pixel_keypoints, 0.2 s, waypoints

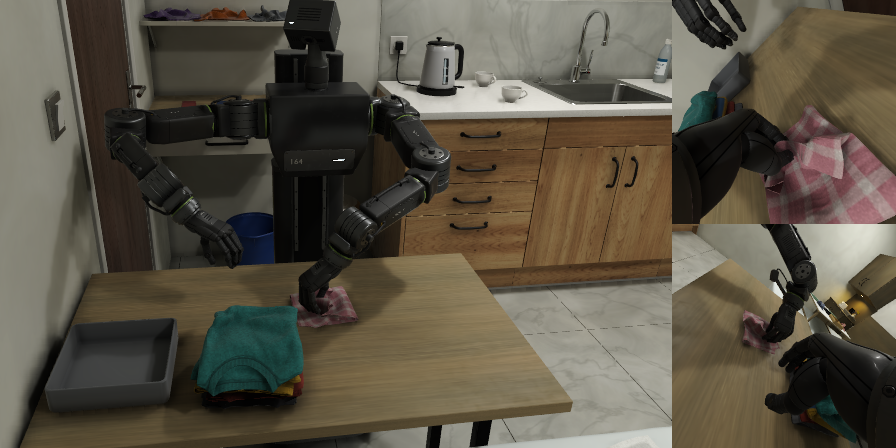R -238 76 1258, 11 91 39, 97 -2 -24, 39, tips 12 14 104, 18 65 105, 3 65 105, -11 66 102, -24 68 92. L -44 177 1303, 6 89 44, 95 -18 24, 0, tips 13 -39 102, 17 -48 106, 3 -45 104, -11 -41 102, -23 -43 92. Base. Camera 1489, 2 -91 -42

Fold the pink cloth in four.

R377474500376552499400552501t500501500i500500500m500500500r500500500l500500500 L476548500484617500472621498t500512503i500497499m501494501r500490500l500493500
